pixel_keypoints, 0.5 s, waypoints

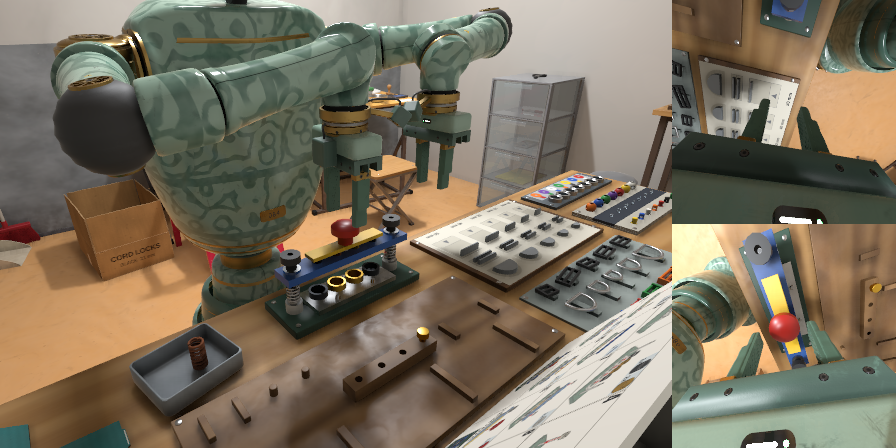R 15 -21 630, 2 90 43, 54 35 -77, 60. L 175 -82 761, 3 91 42, -60 -32 73, 38. Base. Camera 1199, -2 -90 -43

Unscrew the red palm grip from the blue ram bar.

R507388517494490515523518517 L599330500583425500607437500 B500500500
